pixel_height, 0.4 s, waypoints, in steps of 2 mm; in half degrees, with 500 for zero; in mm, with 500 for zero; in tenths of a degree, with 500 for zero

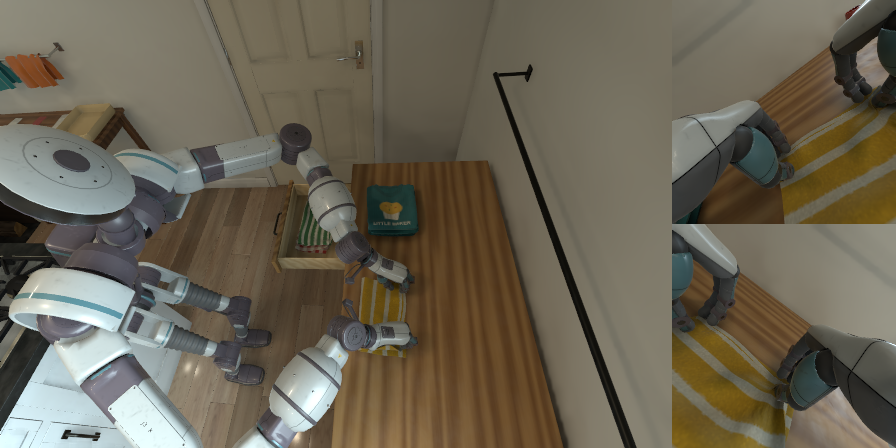R 72 1080 303, 16 99 1, 99 -16 4, 11, tips 21 43 152, 30 74 154, 6 75 154. L 88 1079 488, 15 99 -3, -97 15 20, 18, tips 22 -39 153, 30 -77 155, 6 -77 154. Base. Camera 1886, -10 81 58, 99 12 0

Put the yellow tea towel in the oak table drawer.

R399340404500500489513t500491500i500507500m500506500 L398286405498500488512t500508500i500494500m500495500 B500500500
